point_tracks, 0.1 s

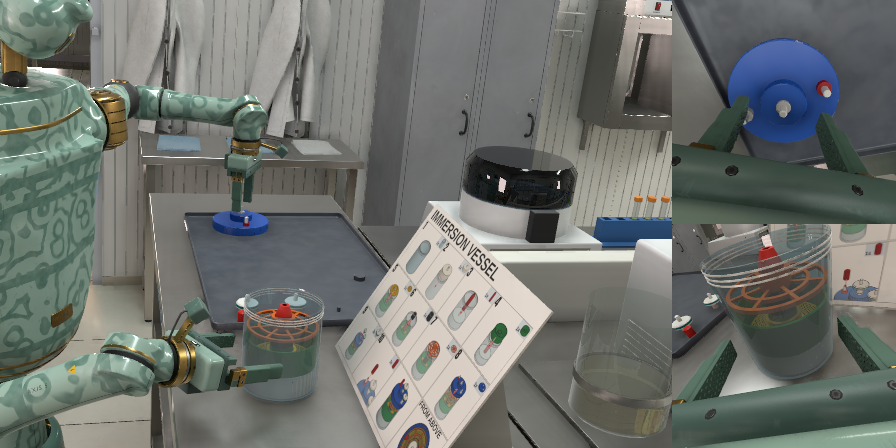R -128 195 1204, 69 6 72, 68 29 -67, 105. L -222 -53 1920, -10 94 32, -22 29 -93, 70. Base. Camera 1522, 9 -95 -31
0: (182.2, 359.5, 1.117)
1: (223.9, 338.3, 1.245)
2: (275.4, 371.8, 1.162)
10: (244.4, 151.5, 1.882)
11: (234.8, 205.8, 1.878)
12: (247.3, 195.6, 1.962)
base: (0.000, 0.000, 0.000)

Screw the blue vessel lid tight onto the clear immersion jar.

0: (189.6, 358.5, 1.126)
1: (230.3, 337.7, 1.255)
2: (281.7, 371.0, 1.171)
10: (244.1, 157.1, 1.886)
11: (234.7, 211.4, 1.882)
12: (247.2, 200.9, 1.966)
